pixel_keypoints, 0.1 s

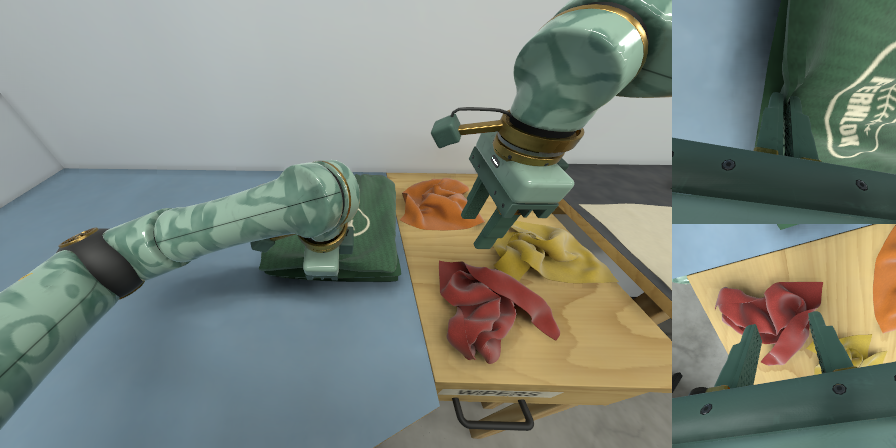R 202 2 354, 1 67 74, 3 -74 67, 46. L -18 70 459, 1 48 88, 3 -88 48, 4. Base. Head 0 43. Camera 1252, 0 -73 -68

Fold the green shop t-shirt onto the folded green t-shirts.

R686389499 L476510477483555469482570472 B500500500 E501500
